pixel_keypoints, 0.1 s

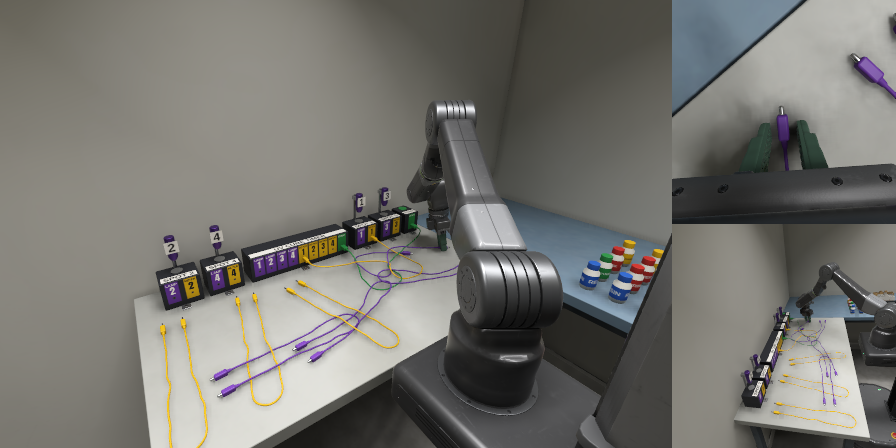R 389 78 1217, 21 90 39, -2 40 -92, 27. Base. Camera 585, -2 -91 -40

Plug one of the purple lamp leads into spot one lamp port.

R602486500604528490605532510 B500500500
